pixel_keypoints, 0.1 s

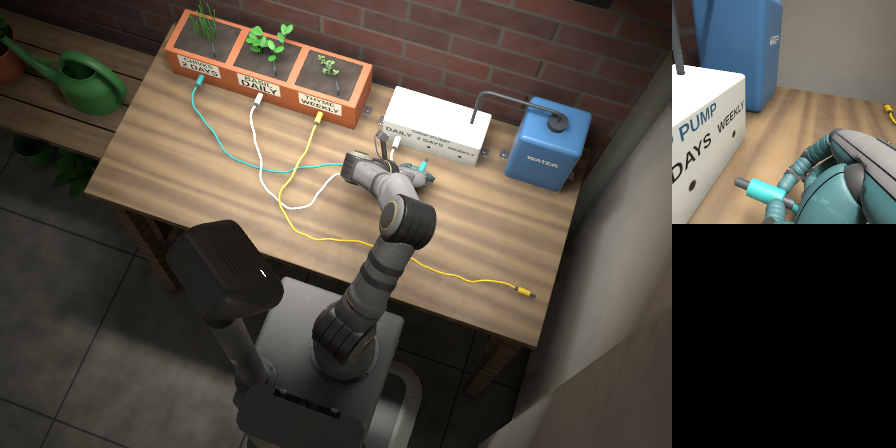R 203 -125 1865, 32 -21 92, 87 45 -20, 3, tips 15 27 91, 15 48 93, 6 38 52. Base. Camera 2570, -1 -38 -93

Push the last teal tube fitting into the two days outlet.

R577427507581413507588416508t502517491i503484489m500500500 B500500500
